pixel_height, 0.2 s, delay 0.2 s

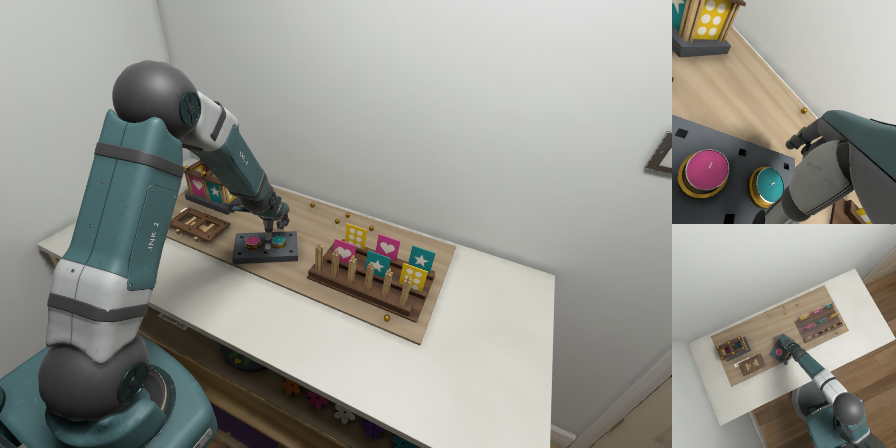R -134 660 787, -2 100 1, 31 -1 95, 71, tips 15 -12 123, 16 103 125, 6 44 74. Base. Camera 724, 3 62 79, 100 -4 0

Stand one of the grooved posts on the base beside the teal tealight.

R281227094500501498480t500515502i500487501m500500500 B500500500
